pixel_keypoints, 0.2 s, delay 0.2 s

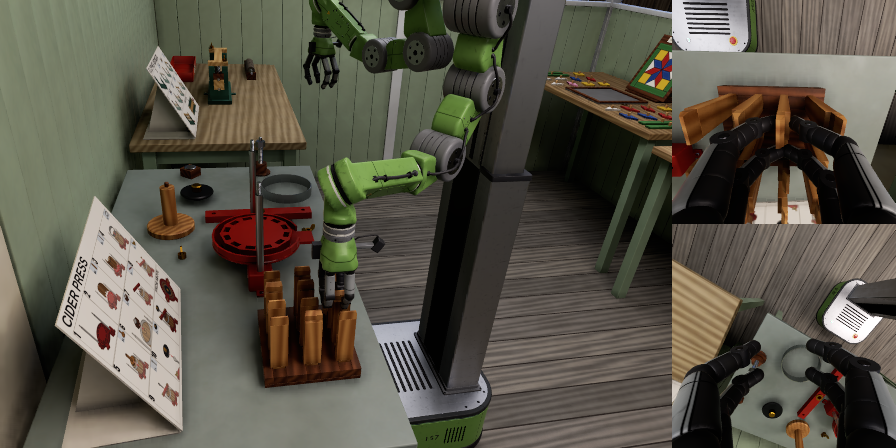R -53 -485 1771, -5 87 48, 69 38 -62, 50, tips 18 -33 147, 18 33 147, -18 33 146, -18 -32 146. L -3 151 1029, -5 88 48, 19 48 -86, 8, tips 18 11 146, 18 -13 146, -18 -5 145, -18 5 145. Base. Camera 765, 6 -87 -48

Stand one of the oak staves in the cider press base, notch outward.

R485233500476284502492292498t500500500i500500500m500500500r500500500 L502483463499570469497561463t500483491i500526487m500521488r500479488 B500500500
